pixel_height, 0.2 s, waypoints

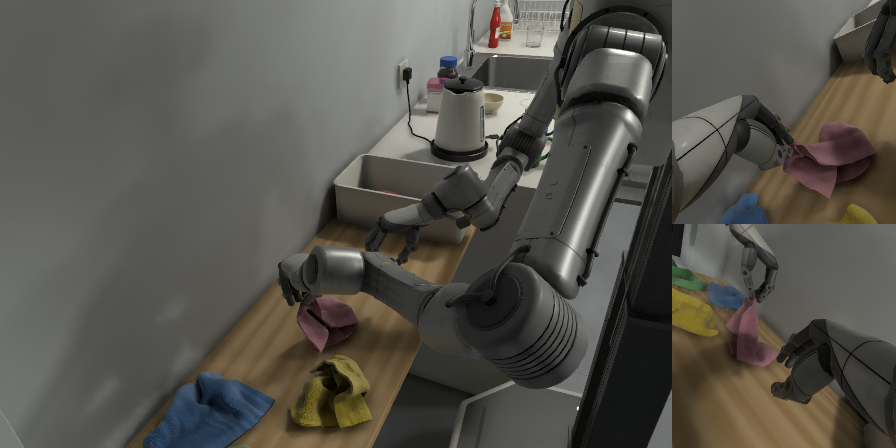R 70 702 931, -30 95 -10, -95 -31 -3, 32, tips 15 27 134, 25 75 135, 7 75 135, -11 76 132. L -104 674 787, -13 97 20, 52 24 -82, 0, tips 18 -45 133, 25 -62 136, 7 -60 134, -11 -56 131. Camera 818, -3 54 84, 100 6 0

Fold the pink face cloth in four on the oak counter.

R383267108494508510500t500500500i500501500m500500500r500500500 L303297144t503472486i496520491m499509496r500500500
